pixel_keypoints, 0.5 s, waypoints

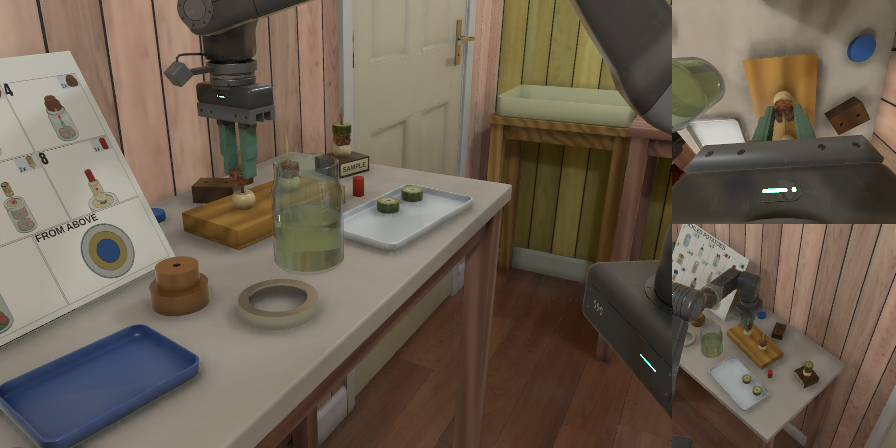R -140 -83 888, 2 93 37, -78 -21 58, 27. Camera 340, -2 -93 -37

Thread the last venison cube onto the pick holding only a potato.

R398306505415431507395425504
